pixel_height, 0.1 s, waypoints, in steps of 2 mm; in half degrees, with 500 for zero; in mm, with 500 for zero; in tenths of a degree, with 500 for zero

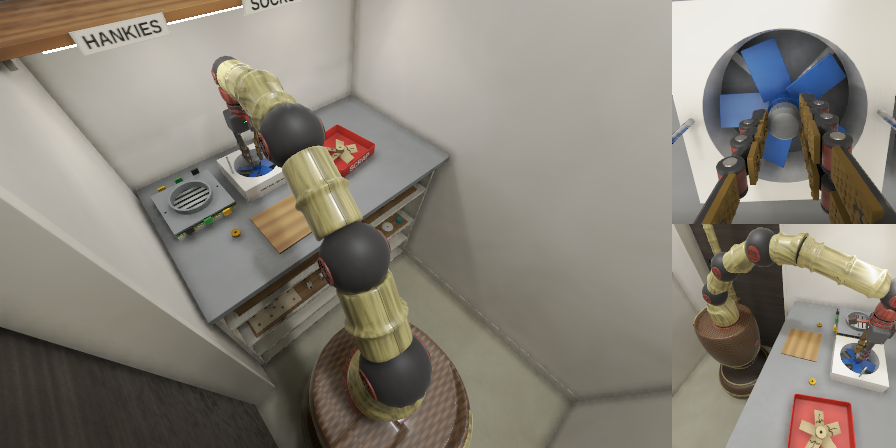R -279 628 755, 1 100 0, -76 1 -65, 27. Base. Camera 1512, 0 80 60, 100 0 0

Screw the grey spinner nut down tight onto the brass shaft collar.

R253155443501583501492 B499500500
